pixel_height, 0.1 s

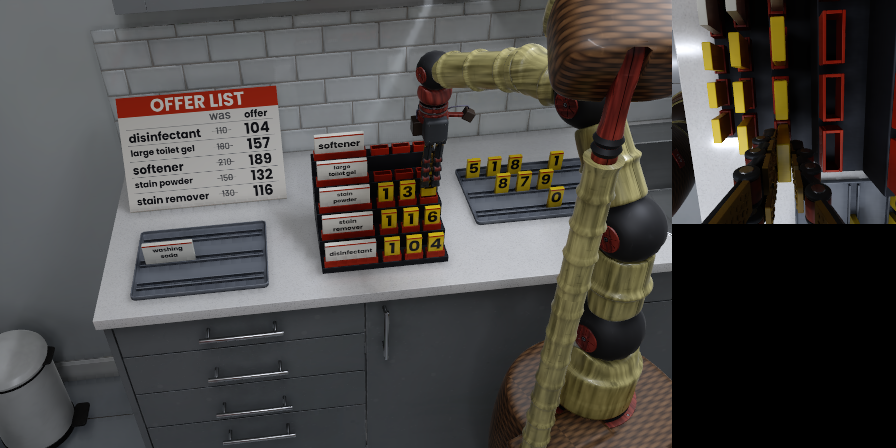R 187 963 1350, 0 100 1, -11 -1 99, 11. Base. Camera 1142, -2 63 78, 100 3 0

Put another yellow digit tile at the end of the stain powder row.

R428180168500500500489
